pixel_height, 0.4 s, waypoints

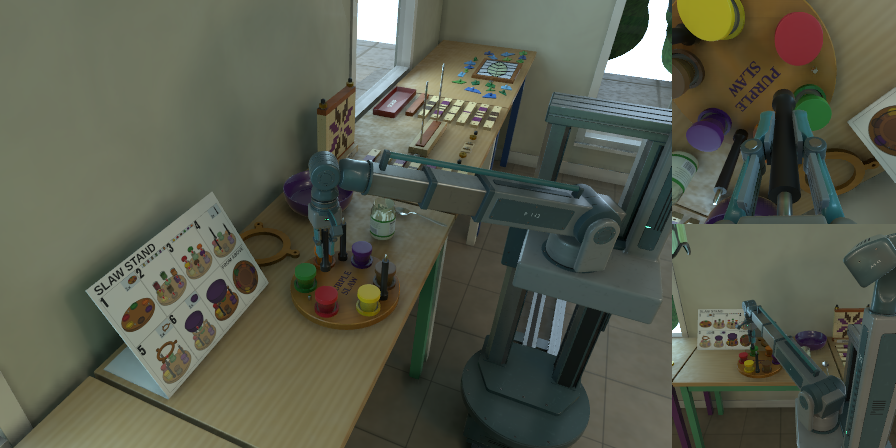R -25 806 1031, 0 100 0, -94 0 -35, 16. Base. Camera 971, 0 58 82, 100 0 0

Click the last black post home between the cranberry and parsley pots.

R308259157500483500491 B500500500
